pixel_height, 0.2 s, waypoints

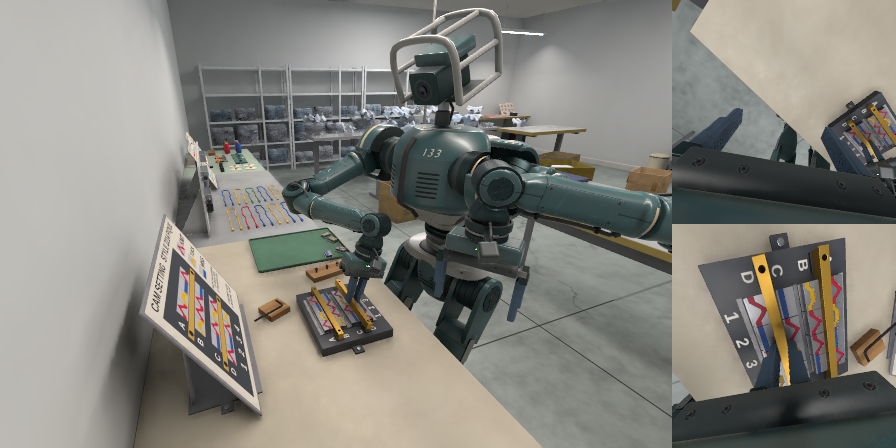R 43 518 743, -27 96 -11, -89 -29 -35, 13. L 237 342 481, 0 100 0, -82 0 57, 110. Base. Camera 574, 0 38 92, 100 0 0

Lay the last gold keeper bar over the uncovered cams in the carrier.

R351297055503500491495 L472299232500501499500 B499500500
